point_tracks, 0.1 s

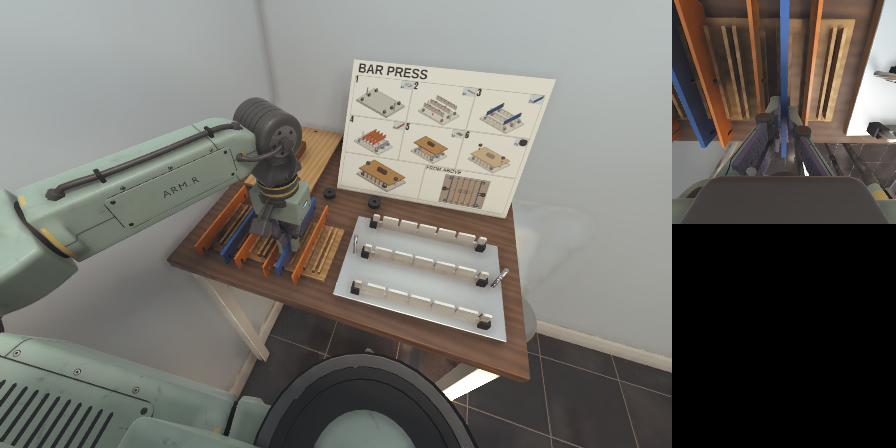R -91 36 553, 0 65 76, 95 24 -20, 6. Base. Head 14 50. Camera 1343, 0 -65 -76
0: (280.6, 198.1, 0.462)
1: (283.4, 239.5, 0.556)
2: (295.5, 242.8, 0.551)
base: (0.000, 0.000, 0.000)
head: (0.239, 0.865)

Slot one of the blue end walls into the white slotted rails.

0: (282.5, 177.4, 0.424)
1: (286.6, 226.0, 0.517)
2: (296.4, 228.6, 0.513)
